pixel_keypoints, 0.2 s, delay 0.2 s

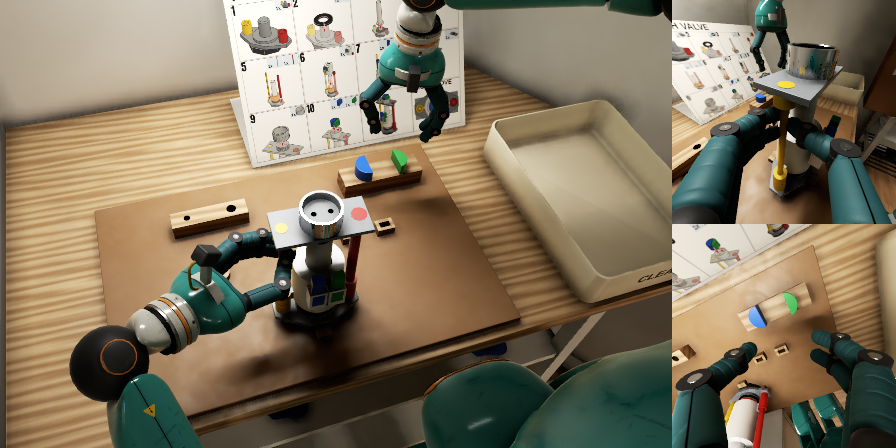R 99 -148 887, -5 62 78, 100 6 1, 58, tips 0 -38 146, 12 37 146, -12 37 147. L -70 35 719, 64 -43 64, 74 55 -37, 2, tips 0 10 145, 12 -9 147, -12 -10 146. Base. Camera 770, 6 -61 -79

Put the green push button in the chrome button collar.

R578285577543380560590367578t500499500i500500500m500501500 L367616500448548501438536499t500481490i500517492m500519491
